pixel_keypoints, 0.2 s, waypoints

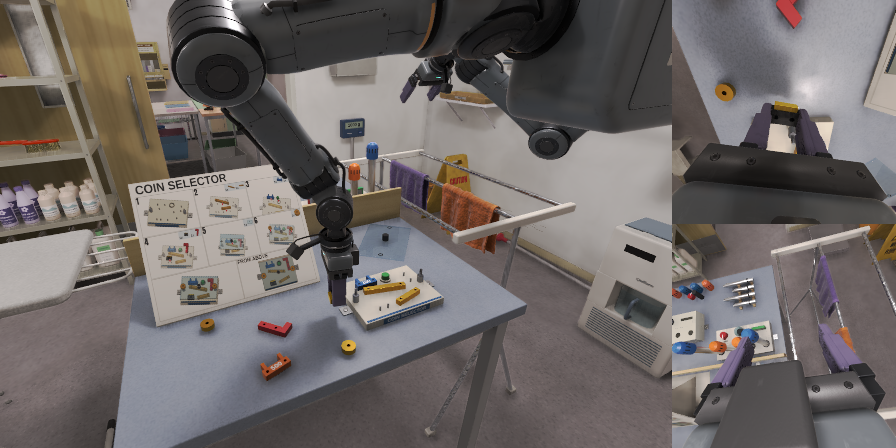R 261 -409 1096, -26 36 89, 92 -19 35, 94. L 2 154 757, 2 89 45, -21 -43 88, 35. Base. Camera 547, -2 -89 -45

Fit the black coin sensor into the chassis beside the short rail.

R600265500565310500595307500 L511519489511586470511594511 B500500500
